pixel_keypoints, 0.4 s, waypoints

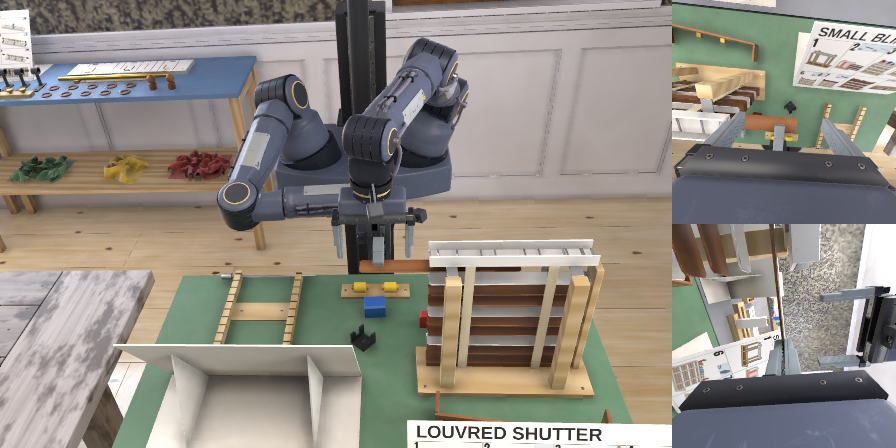R 82 75 1137, -7 60 -80, -7 -80 -59, 2. L 68 46 1051, 7 80 59, -100 2 10, 110. Base. Camera 1019, -7 -80 -59

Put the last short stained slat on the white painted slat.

R581500494584560492584551495 L535453500501537500573536500 B500500500
